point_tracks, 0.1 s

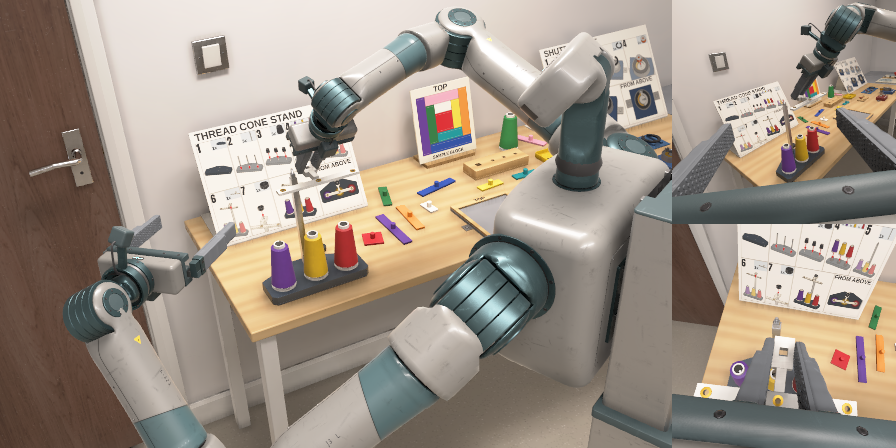R -60 -126 1561, -23 36 90, 90 -27 34, 25. L -238 6 1209, 32 -43 84, 94 9 -32, 128. Base. Camera 1019, -6 -85 -52
0: (318.5, 137.5, 1.453)
1: (297.0, 166.4, 1.554)
2: (316.1, 161.3, 1.569)
10: (151.6, 261.6, 1.108)
11: (231.0, 230.9, 1.186)
12: (151.8, 222.9, 1.233)
base: (0.000, 0.000, 0.000)

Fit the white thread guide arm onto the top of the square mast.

0: (317.0, 137.0, 1.456)
1: (300.9, 164.5, 1.561)
2: (309.5, 162.2, 1.568)
10: (151.5, 261.8, 1.108)
11: (230.8, 231.1, 1.185)
12: (151.6, 223.1, 1.233)
